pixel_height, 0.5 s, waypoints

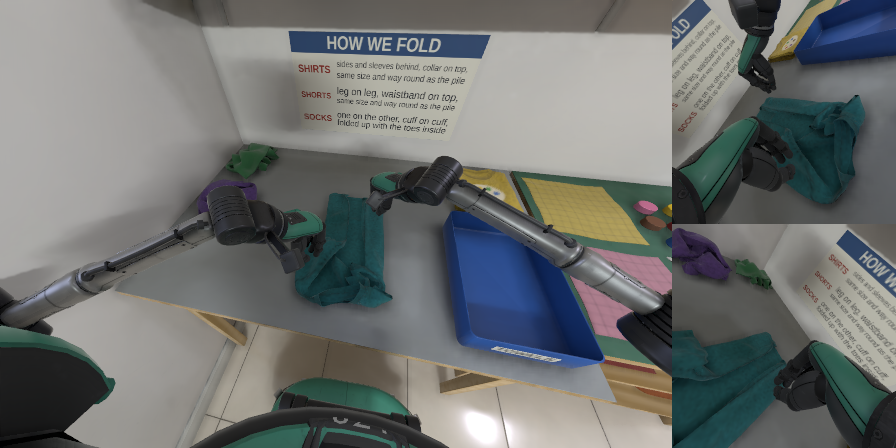R 99 414 405, -4 99 13, -38 -14 92, 1, tips 15 37 125, 21 51 126, 4 55 125, -12 59 121, -28 58 109. L -61 415 270, 0 100 0, -69 0 -72, 7, tips 15 -33 124, 21 -55 126, 4 -55 126, -13 -55 122, -28 -57 109. Base. Head 9 43. Camera 522, -1 76 65, 100 2 0

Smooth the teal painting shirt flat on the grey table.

R361192088508513502499t501514496i500493498m500494499r500492500l500496500 L325261085501482500493t500492500i500504500m500505500r500503500l500503500 B500500500 E499500
